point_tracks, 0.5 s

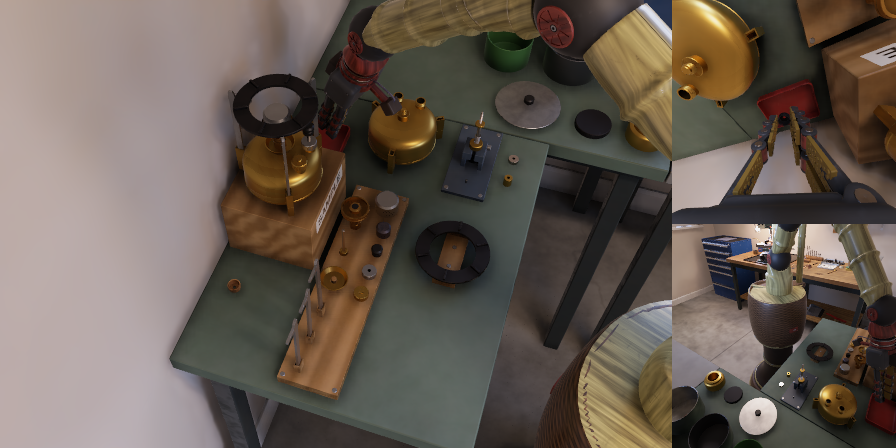R -4 -189 1432, -23 35 91, -64 65 -41, 19. Camera 1162, -2 -57 -82
0: (348.8, 85.8, 1.323)
1: (339.4, 112.8, 1.440)
2: (325.6, 125.8, 1.424)

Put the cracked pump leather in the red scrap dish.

0: (346.4, 90.6, 1.337)
1: (334.8, 118.1, 1.453)
2: (322.0, 130.3, 1.436)
